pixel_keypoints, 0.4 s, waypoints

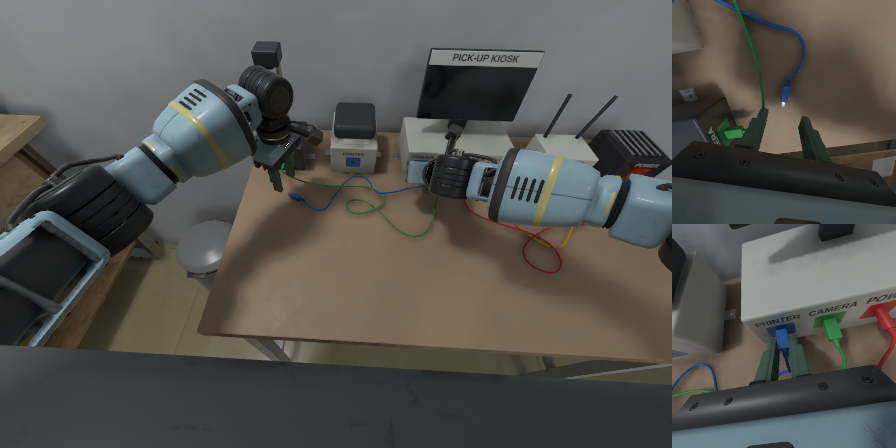R 218 -135 674, 5 -24 97, 100 4 -4, 15. L -122 -106 628, -1 58 81, -43 73 -53, 44. Base. Head 3 55. Camera 516, 0 -57 -82

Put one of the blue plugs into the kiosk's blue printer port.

R599424502575418502593420501 L439368506440445505455419505 B500500500
